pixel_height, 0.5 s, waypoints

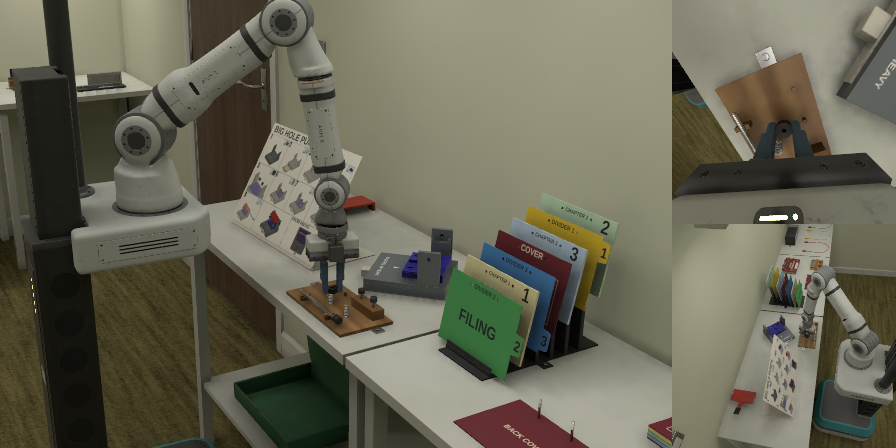R -8 815 1835, 0 100 0, 97 0 22, 22. Base. Camera 850, 0 34 94, 100 0 0

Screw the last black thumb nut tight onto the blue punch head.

R360259087500463498496 B500500500
